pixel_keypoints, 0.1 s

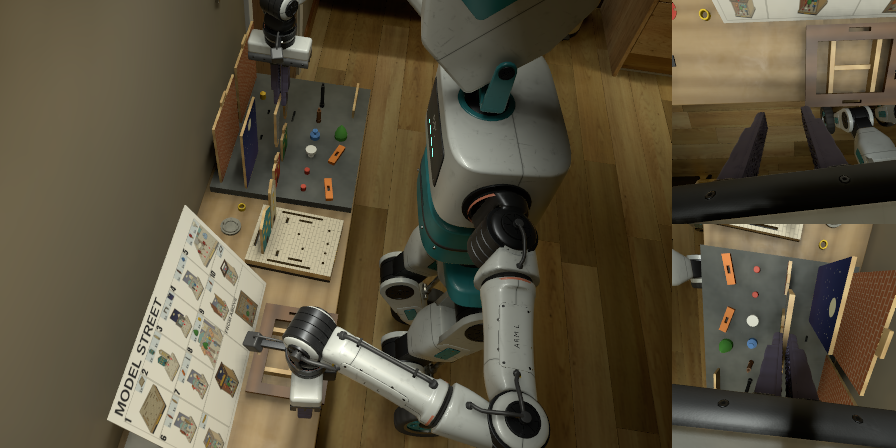R -127 -290 1408, -6 57 82, -98 -17 4, 5. L -53 302 1068, -6 58 82, 3 -82 58, 45. Base. Camera 1207, 6 -57 -82

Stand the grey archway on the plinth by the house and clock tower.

R449260468454323470445322470 L471717500 B500500500
